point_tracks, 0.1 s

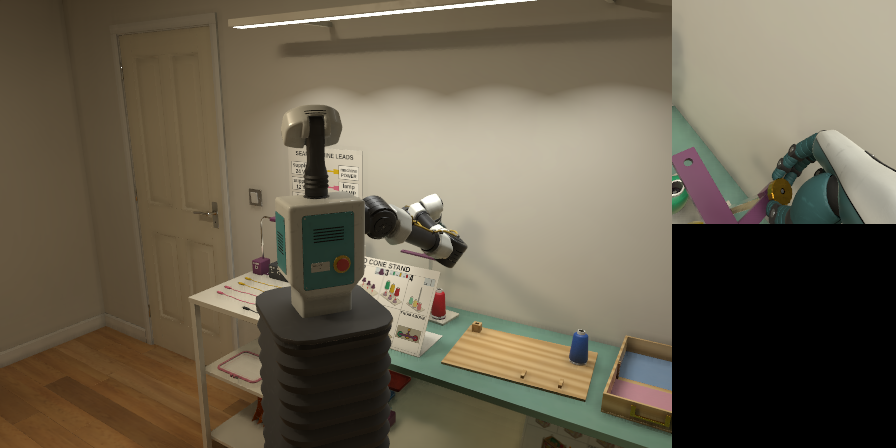R 378 93 2122, 2 97 25, 32 -25 92, 20, tips 15 28 124, 24 62 125, 7 64 125, -10 40 65, -21 39 59. Base. Camera 912, -2 -97 -26
0: (430.6, 217.1, 2.092)
1: (429.0, 247.7, 2.104)
2: (430.6, 244.8, 2.141)
3: (0.015, 0.028, 0.124)
4: (0.024, 0.062, 0.125)
5: (0.007, 0.064, 0.125)
6: (-0.010, 0.040, 0.065)
7: (-0.021, 0.039, 0.059)
base: (0.000, 0.000, 0.000)

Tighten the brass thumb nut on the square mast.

0: (430.8, 217.2, 2.091)
1: (429.1, 247.3, 2.111)
2: (430.8, 245.6, 2.132)
3: (0.019, 0.064, 0.109)
4: (0.021, 0.046, 0.119)
5: (0.006, 0.045, 0.117)
6: (-0.010, 0.040, 0.063)
7: (-0.021, 0.039, 0.057)
